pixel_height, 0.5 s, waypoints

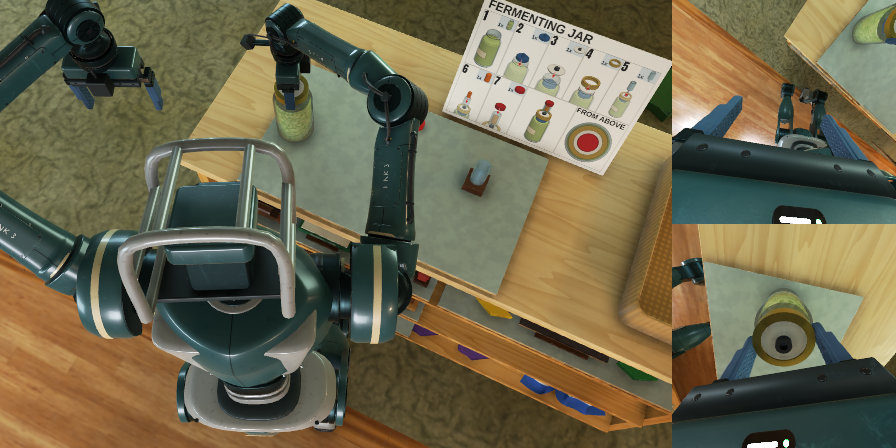R -94 1114 794, -1 100 1, 2 -1 100, 76. L -365 874 596, 0 100 0, 100 0 -2, 110. Base. Camera 1292, 0 92 39, 100 0 0

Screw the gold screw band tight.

R291091167499535500490 L123100418500500500500 B500500500
